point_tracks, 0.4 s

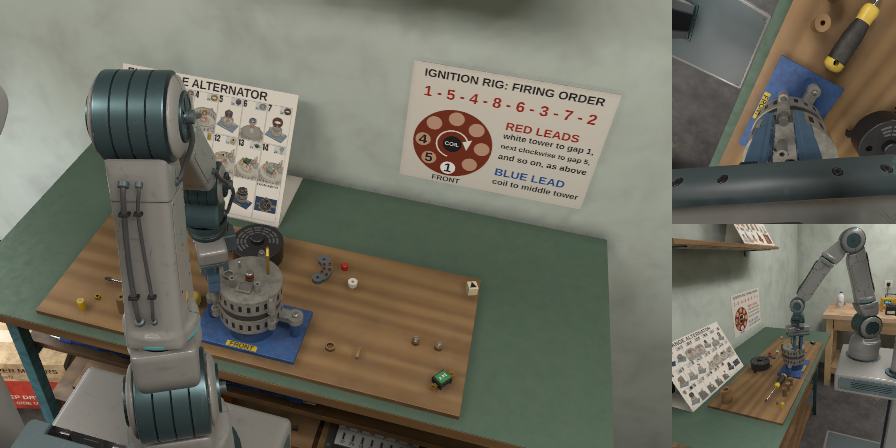R -220 100 1256, -4 74 67, -30 -65 70, 19. Base. Camera 1087, 4 -74 -67
0: (206.4, 229.7, 1.176)
1: (213.8, 286.9, 1.243)
2: (209.8, 271.6, 1.270)
base: (0.000, 0.000, 0.000)

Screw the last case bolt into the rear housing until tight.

0: (206.3, 229.8, 1.176)
1: (212.7, 283.1, 1.249)
2: (210.7, 275.2, 1.263)
